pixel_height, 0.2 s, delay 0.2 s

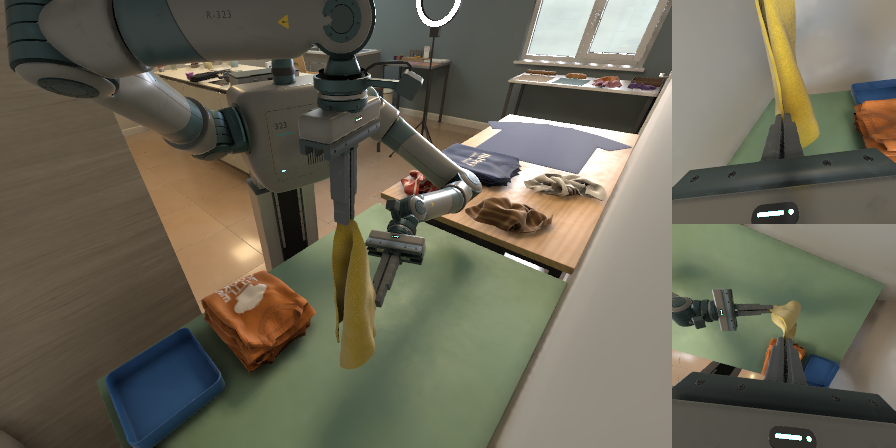R 3 266 409, -1 100 0, -55 0 -83, 3. L 65 497 437, -40 26 -88, -89 11 44, 3. Base. Camera 699, -2 57 82, 100 4 0

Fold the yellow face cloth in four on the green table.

R343214429500488500497 L380291207507501495497 B500500500
